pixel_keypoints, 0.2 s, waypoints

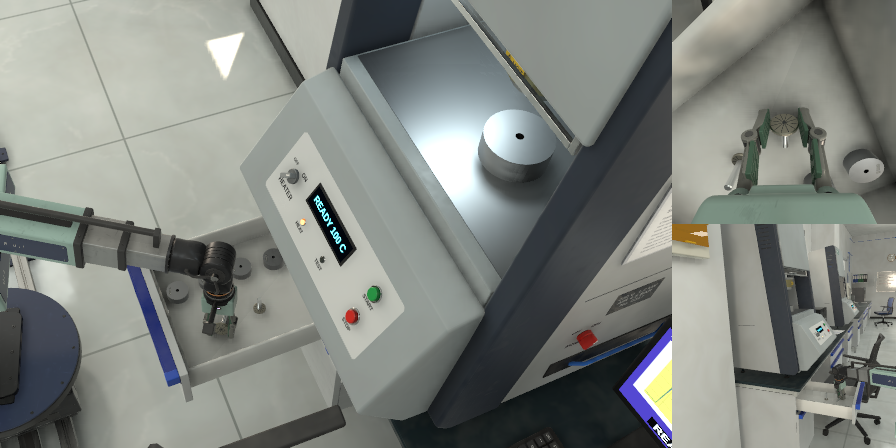R -266 244 1881, -7 71 70, -99 -12 2, 36. Base. Camera 1712, 6 -58 -81

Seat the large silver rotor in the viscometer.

R383605499395657499375653499 B500500500
